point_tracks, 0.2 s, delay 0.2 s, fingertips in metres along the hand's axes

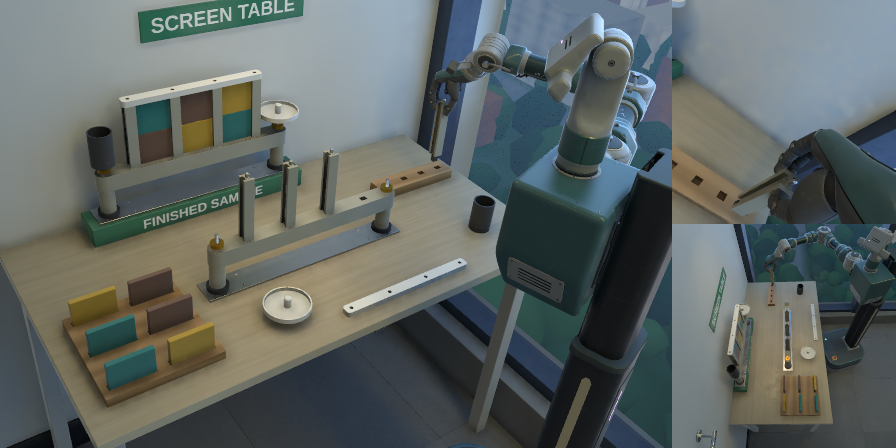R 276 -300 1915, -9 79 60, -57 -54 62, 21, tips 15 30 124, 24 66 125, 6 65 125, -10 41 59, -21 40 53. Base. Camera 1073, 7 -81 -58
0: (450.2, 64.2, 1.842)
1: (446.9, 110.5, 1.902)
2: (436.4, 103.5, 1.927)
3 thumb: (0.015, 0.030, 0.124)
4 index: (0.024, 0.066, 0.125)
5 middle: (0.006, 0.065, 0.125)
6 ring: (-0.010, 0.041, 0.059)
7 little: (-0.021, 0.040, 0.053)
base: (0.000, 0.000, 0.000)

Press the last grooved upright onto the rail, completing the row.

0: (432.2, 65.1, 1.757)
1: (427.5, 112.3, 1.821)
2: (420.6, 107.6, 1.838)
3 thumb: (0.016, 0.046, 0.119)
4 index: (0.023, 0.059, 0.123)
5 middle: (0.005, 0.057, 0.123)
6 ring: (-0.010, 0.042, 0.056)
7 little: (-0.021, 0.041, 0.051)
